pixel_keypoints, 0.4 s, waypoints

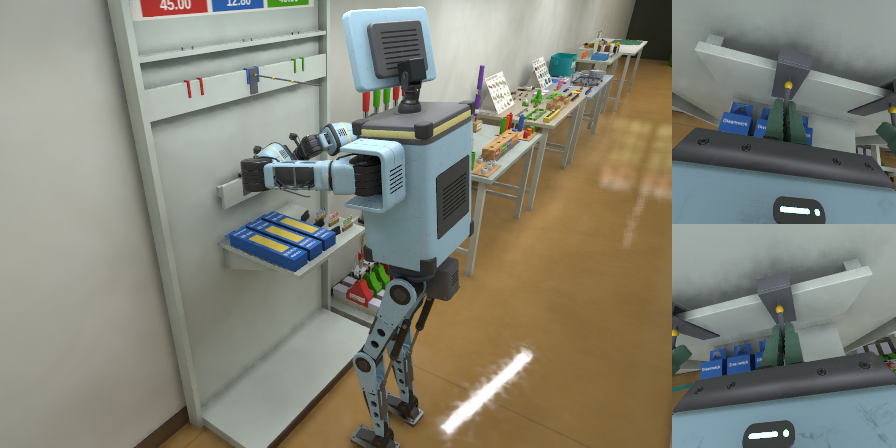R -223 -224 2002, -63 36 69, 58 -37 73, 5. L -317 -163 1885, -62 37 69, 58 -38 72, 5. Base. Camera 961, 0 -89 -46

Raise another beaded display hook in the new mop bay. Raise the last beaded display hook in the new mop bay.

R475344477457367480459365475 L428368432413391433410393437 B500500500
